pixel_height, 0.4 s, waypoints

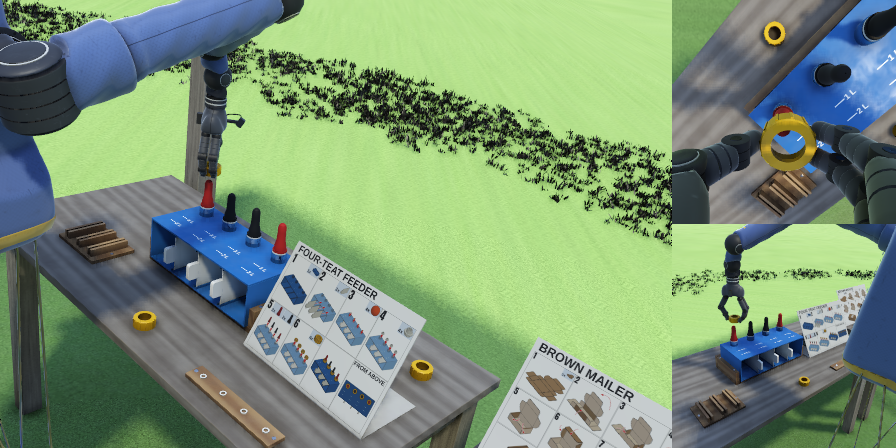R -251 787 1945, 0 100 0, -4 0 -100, 47, tips 0 -33 176, 15 37 178, -15 36 178. Base. Camera 1093, 6 43 90, 99 -14 0

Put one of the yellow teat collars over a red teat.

R207181252500500500485t500528490i500476494m500477494 B500500500
